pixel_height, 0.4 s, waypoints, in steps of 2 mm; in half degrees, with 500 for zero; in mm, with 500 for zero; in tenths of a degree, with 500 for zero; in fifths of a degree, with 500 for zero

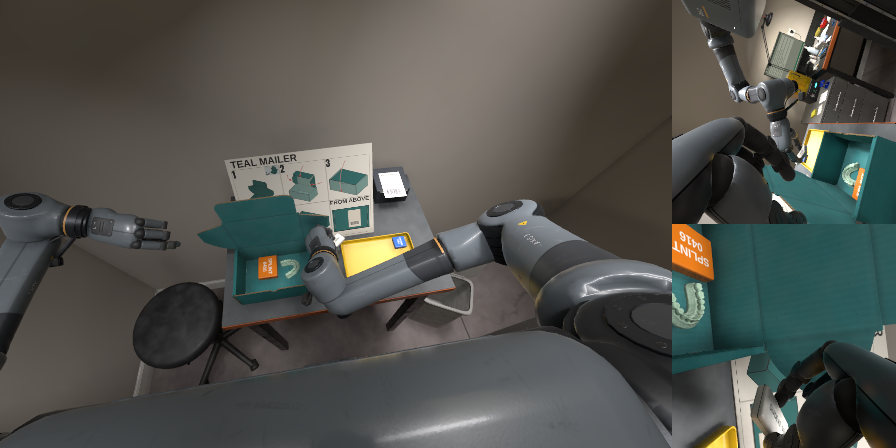R -15 643 344, 45 78 44, -63 -7 77, 13, tips 16 26 123, 25 66 125, 6 45 64, -13 42 57. L -391 519 292, 45 81 39, -88 32 35, 17, tips 17 -23 123, 26 -69 125, 6 -44 75, -13 -40 67. Base. Head -9 57. Camera 1615, 0 84 54, 100 0 0

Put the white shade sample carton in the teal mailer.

R278253485494446506487t503514496i499487496m500500500r500499500 L167238548t500500500i500500500m500500500r500500499 B500500500 E501500
